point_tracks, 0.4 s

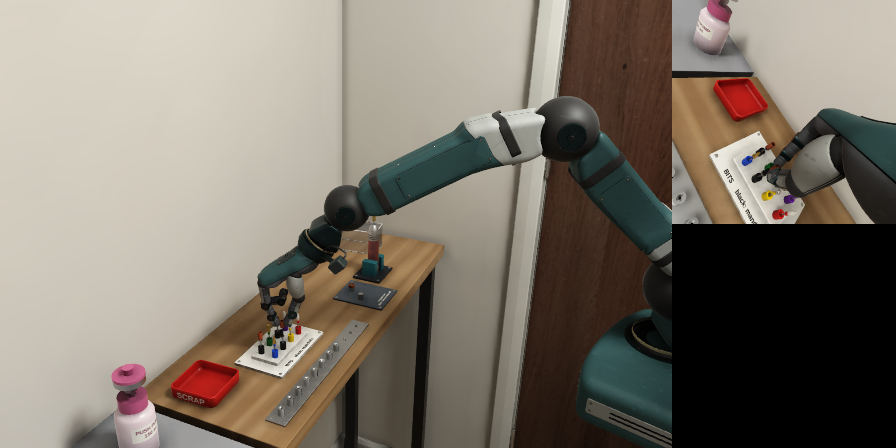R -95 167 1125, 0 92 39, -100 -3 8, 0, tips 16 37 124, 16 57 126, 6 44 69. Camera 661, 0 -92 -39
0: (278.1, 256.6, 1.078)
1: (286.4, 318.5, 1.124)
2: (275.1, 318.0, 1.126)
3: (0.016, 0.037, 0.124)
4: (0.016, 0.057, 0.126)
5: (0.006, 0.044, 0.069)

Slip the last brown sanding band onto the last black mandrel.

0: (277.3, 261.3, 1.079)
1: (285.6, 323.0, 1.125)
2: (274.3, 322.5, 1.127)
3: (0.016, 0.039, 0.123)
4: (0.016, 0.055, 0.126)
5: (0.006, 0.044, 0.070)
